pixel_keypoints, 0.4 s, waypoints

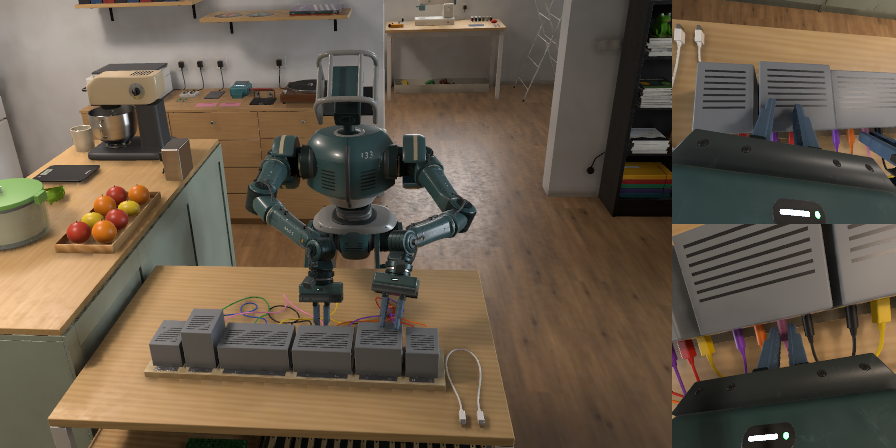R -37 274 1623, 1 100 4, -99 1 12, 11. L 133 246 1536, -18 96 -22, -95 -11 30, 25. Base. Camera 1020, -4 -90 -44

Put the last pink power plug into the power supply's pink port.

R484589499488657498481657497 L560585502544653505561658505 B500500500
